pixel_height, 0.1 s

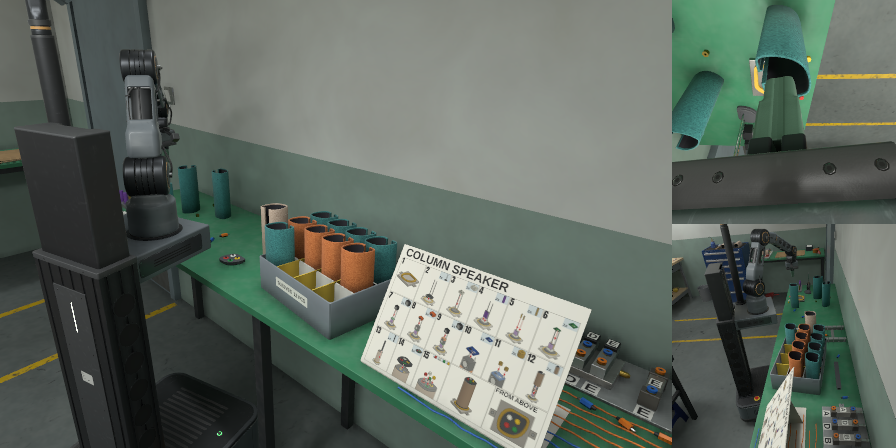R -637 399 1682, 0 100 0, -50 0 -86, 0. Base. Camera 707, 1 36 93, 100 -2 0

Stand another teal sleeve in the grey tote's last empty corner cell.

R160159305500499500534 B500500500
